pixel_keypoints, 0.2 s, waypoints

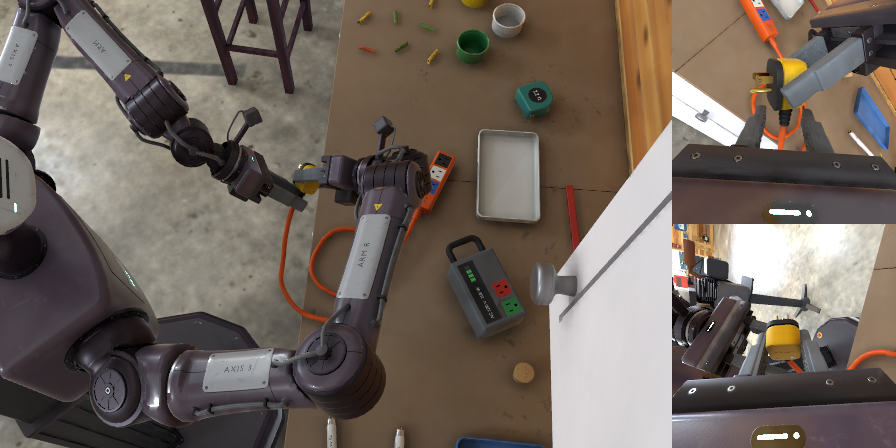R -46 -78 1139, -75 -2 66, 64 19 74, 36. L -70 -47 1149, 78 41 47, 25 48 -84, 42. Camera 2073, -5 -41 -91

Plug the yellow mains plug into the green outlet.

R526429500469430511476435488 L397409497
